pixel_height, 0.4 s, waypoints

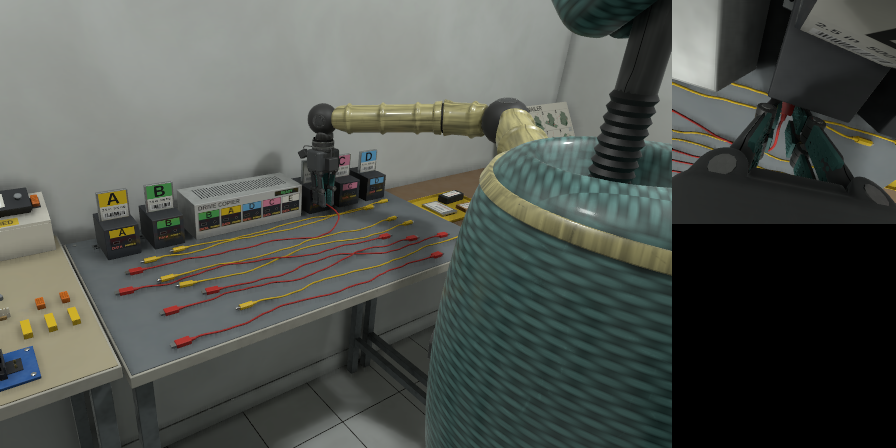R -6 540 1365, 5 100 -7, 78 0 63, 16. Base. Camera 598, 2 41 91, 100 -6 0

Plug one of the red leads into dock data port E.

R322198058500500500510 B500500500
